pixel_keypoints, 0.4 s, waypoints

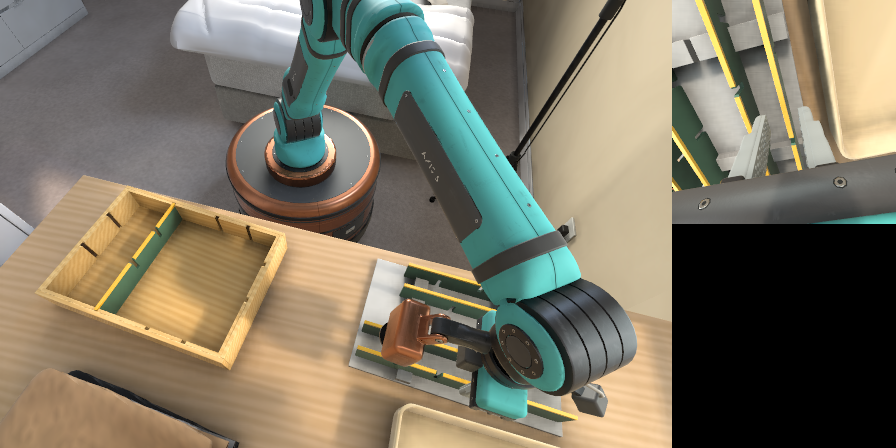R 193 220 498, -3 55 84, -30 79 -53, 29. Camera 616, 3 -55 -84

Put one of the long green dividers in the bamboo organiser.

R655710573
